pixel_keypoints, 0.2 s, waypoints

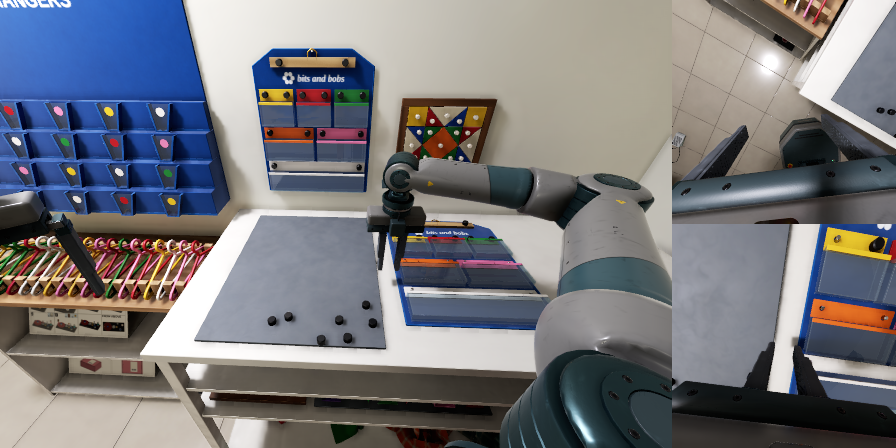R 138 106 708, 0 83 56, 100 2 -3, 32. L -447 122 406, 0 84 54, 82 -31 48, 128. Base. Head -35 33. Camera 1343, 0 -84 -55

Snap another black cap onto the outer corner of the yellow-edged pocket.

R543527423527584428548585428 L151524501 B500500500 E501500
